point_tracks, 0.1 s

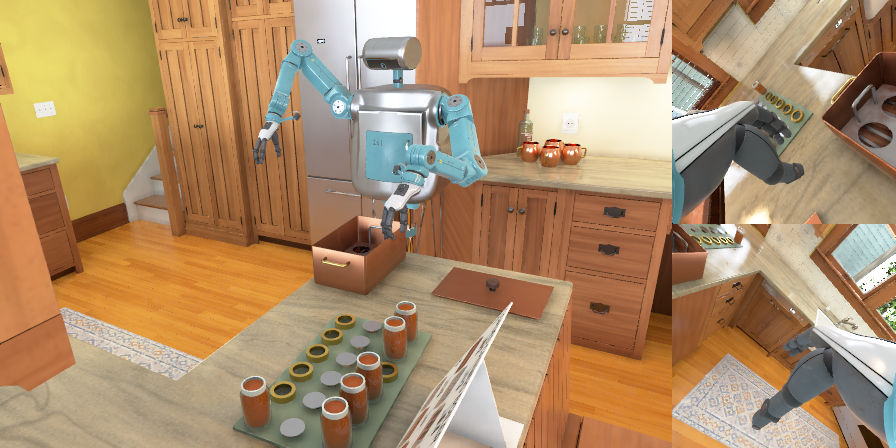R -259 -260 1953, 5 93 36, -54 33 -77, 96, tips 15 -12 123, 23 106 124, 6 106 125. L 170 21 1411, 5 93 36, 65 -30 69, 44, tips 15 -18 124, 24 -76 125, 6 -76 126. Base. Camera 735, -5 -93 -36
0: (265.6, 125.7, 1.910)
1: (278.1, 153.2, 1.998)
2: (258.9, 159.8, 1.908)
3: (0.015, -0.012, 0.123)
4: (0.023, 0.106, 0.124)
5: (0.006, 0.106, 0.125)
10: (395.0, 189.7, 1.368)
11: (401.6, 226.9, 1.433)
12: (388.7, 233.9, 1.389)
13: (0.015, -0.018, 0.124)
14: (0.024, -0.076, 0.125)
15: (0.006, -0.076, 0.126)
base: (0.000, 0.000, 0.000)

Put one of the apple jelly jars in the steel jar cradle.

0: (265.5, 125.7, 1.910)
1: (277.9, 153.3, 1.998)
2: (258.8, 159.9, 1.908)
10: (394.7, 189.8, 1.368)
11: (401.4, 226.9, 1.433)
12: (388.5, 234.0, 1.388)
13: (0.015, -0.017, 0.124)
base: (0.003, -0.023, 0.047)
